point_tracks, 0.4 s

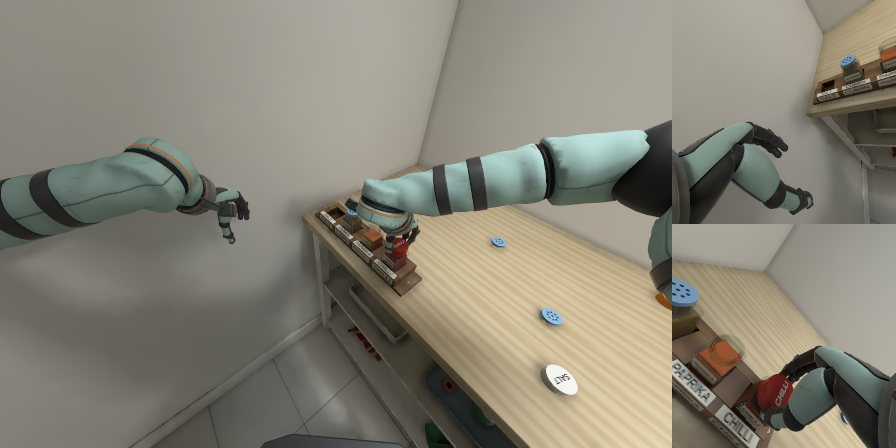R 147 49 530, 0 74 67, 80 -41 44, 39, tips 13 13 104, 17 64 105, 3 64 105. L -205 5 469, 1 74 68, -6 68 -73, 57, tips 13 -5 105, 18 -74 106, 3 -74 105. Base. Camera 497, -1 -74 -68
0: (408.1, 203.1, 0.450)
1: (388.6, 249.3, 0.518)
2: (405.3, 238.2, 0.543)
3: (0.013, 0.013, 0.104)
4: (0.017, 0.064, 0.105)
5: (0.003, 0.064, 0.105)
10: (215.9, 174.9, 0.388)
11: (229.4, 238.7, 0.441)
12: (243.6, 213.5, 0.497)
13: (0.013, -0.005, 0.105)
14: (0.018, -0.074, 0.106)
15: (0.003, -0.074, 0.105)
base: (0.000, 0.000, 0.000)

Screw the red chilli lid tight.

0: (408.2, 203.6, 0.449)
1: (388.3, 242.2, 0.535)
2: (407.3, 245.7, 0.526)
3: (0.014, 0.034, 0.099)
4: (0.017, 0.051, 0.102)
5: (0.003, 0.056, 0.103)
10: (216.0, 174.8, 0.388)
11: (229.6, 238.6, 0.441)
12: (243.7, 213.5, 0.497)
14: (0.018, -0.074, 0.105)
15: (0.003, -0.075, 0.105)
